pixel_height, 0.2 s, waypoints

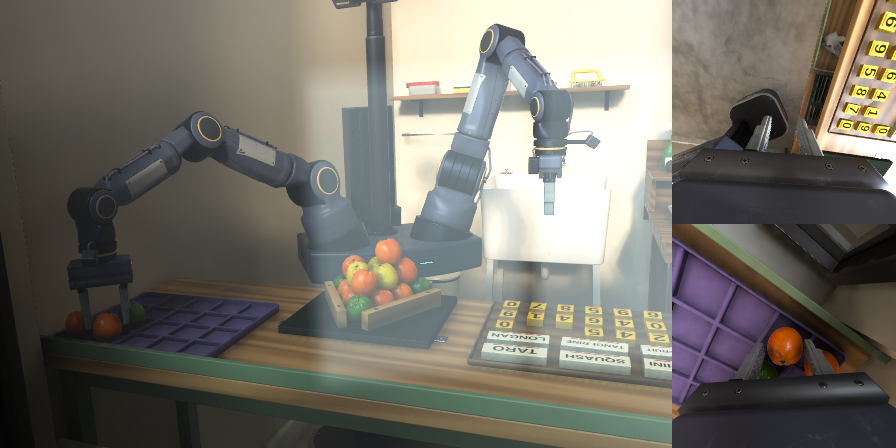R -462 395 1125, 0 100 0, -96 0 -29, 57. L 463 260 1348, 0 100 0, -30 0 -95, 36. Base. Camera 443, -1 20 98, 100 5 0

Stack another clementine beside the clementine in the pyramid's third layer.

R107323040500501500496 L548207183500500500500
